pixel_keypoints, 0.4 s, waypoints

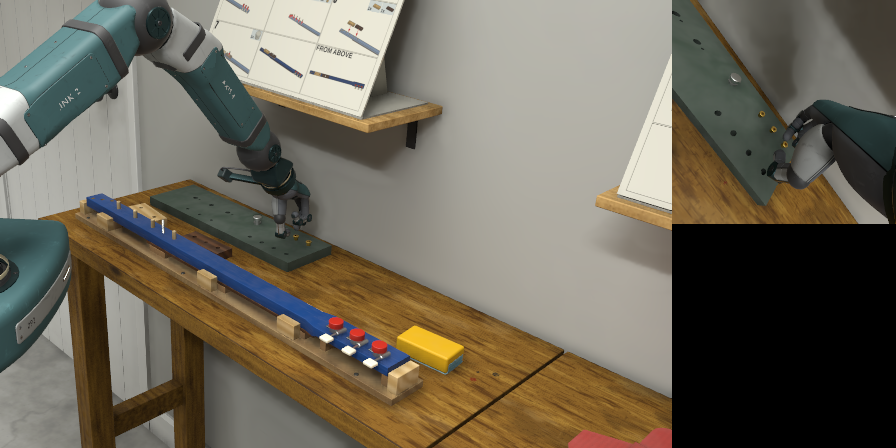R -83 21 1539, 2 92 38, 51 -34 79, 10, tips 18 29 106, 18 65 108, 6 44 74. Base. Camera 1547, 5 -92 -39

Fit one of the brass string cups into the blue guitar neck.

R474432509473522510480515507t500500500i500500500m500500500 B500500500
